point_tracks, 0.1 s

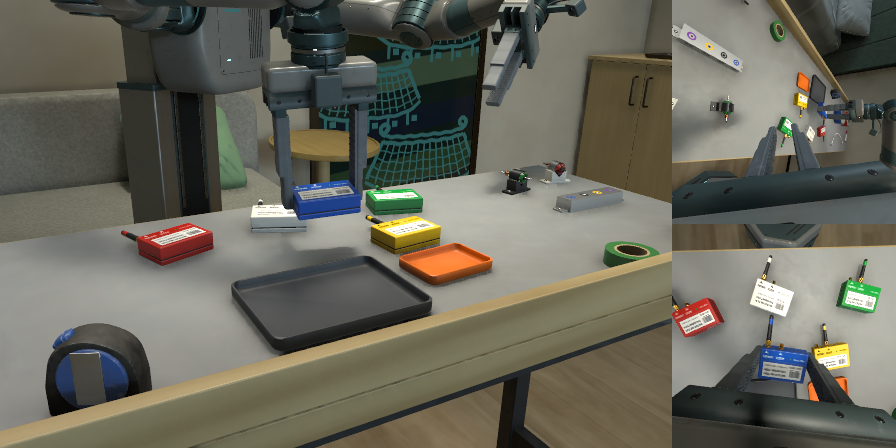R -18 -39 756, 1 90 43, 96 -13 24, 79. L 265 -225 996, -43 82 -37, -35 -53 -77, 28. Camera 1095, 0 -94 -34
0: (318.6, 99.6, 0.704)
1: (283.0, 197.0, 0.744)
2: (357.8, 187.9, 0.768)
10: (515.0, 39.9, 1.041)
11: (489.9, 79.9, 0.978)
12: (494.2, 99.9, 1.015)

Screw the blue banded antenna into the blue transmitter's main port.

0: (290.7, 122.5, 0.692)
1: (259.6, 223.1, 0.718)
2: (324.6, 214.3, 0.749)
10: (515.1, 39.8, 1.041)
11: (490.1, 79.9, 0.978)
12: (494.3, 99.8, 1.015)
